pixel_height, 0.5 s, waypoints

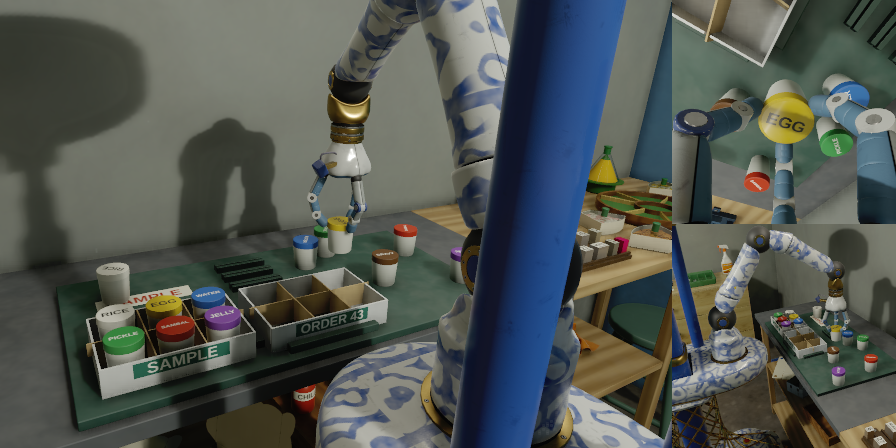R 26 318 912, 0 100 0, -51 0 86, 46, tips 0 -29 147, 29 17 147, -25 15 147. Base. Camera 453, 2 34 94, 100 -4 0

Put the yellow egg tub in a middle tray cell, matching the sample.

R322232133500606500485t500505499i493496498m506496498
